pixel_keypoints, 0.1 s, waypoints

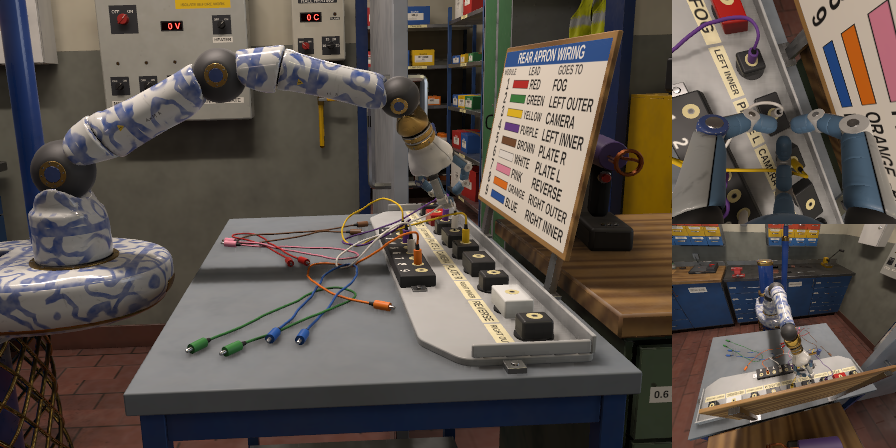R 233 -53 1282, 47 71 53, 68 9 -72, 18, tips 0 -17 133, 15 8 133, -15 8 133. Base. Camera 1203, -3 -97 -22

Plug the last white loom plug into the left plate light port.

R592398505606464506624465503t500500500i500500500m500500500 B500500500
